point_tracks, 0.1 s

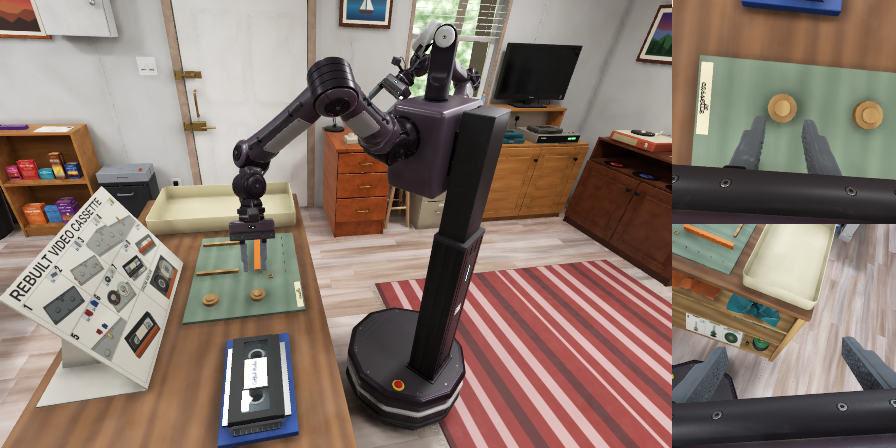R 150 -430 1259, -72 67 19, -49 -68 55, 110. L -211 110 888, 4 99 14, -98 6 -20, 35. Base. Camera 642, 4 -86 -50
0: (400.0, 82.2, 1.236)
1: (385.6, 115.5, 1.223)
2: (366.1, 98.2, 1.295)
10: (250.9, 219.4, 0.872)
11: (243.3, 266.0, 0.883)
12: (264.9, 264.2, 0.894)
base: (0.000, 0.000, 0.000)

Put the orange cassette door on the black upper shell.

0: (400.2, 82.5, 1.236)
1: (385.8, 115.8, 1.223)
2: (366.2, 98.5, 1.295)
10: (250.8, 210.9, 0.918)
11: (243.7, 255.5, 0.928)
12: (264.3, 253.8, 0.939)
